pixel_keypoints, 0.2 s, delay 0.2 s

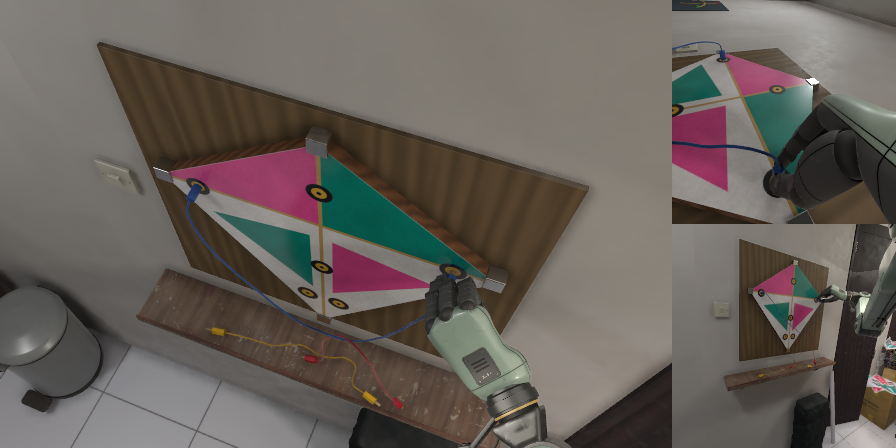R 160 92 881, 2 -59 81, -67 -61 -42, 0, tips 17 43 149, 22 69 150, 8 54 76, -14 52 68. Camera 2106, 0 -52 -85

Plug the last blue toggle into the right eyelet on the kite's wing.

R625687504617598503608587503t506533486i506468484m500500500r500499501
